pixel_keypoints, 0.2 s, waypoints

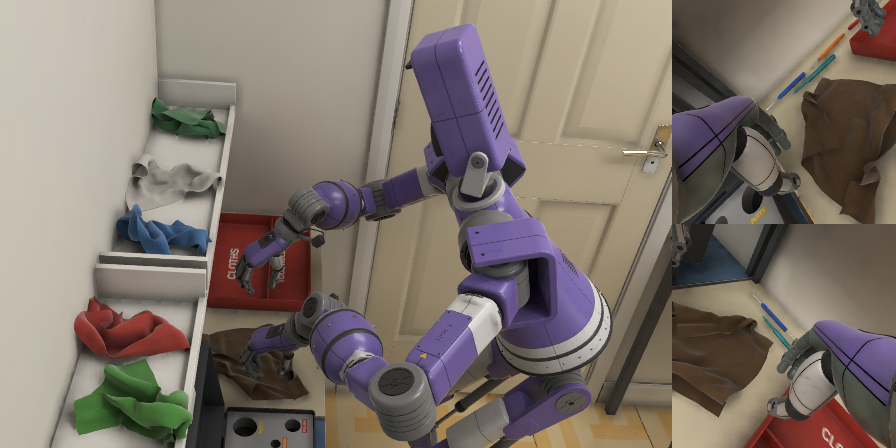R -172 141 1803, -10 80 59, -93 14 -35, 34, tips 15 22 125, 21 71 126, 3 72 126, -12 72 122. L -137 294 1617, -9 80 59, 97 21 -13, 32, tips 15 -24 125, 21 -70 126, 4 -70 126, -12 -71 122. Base. Camera 1305, 9 -80 -59

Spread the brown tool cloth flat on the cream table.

R432553500442610501416617499t500498500i500502500m500502500r500502500 L447653517457718517429712514t500503500i500497500m500497500r500497500 B500501500
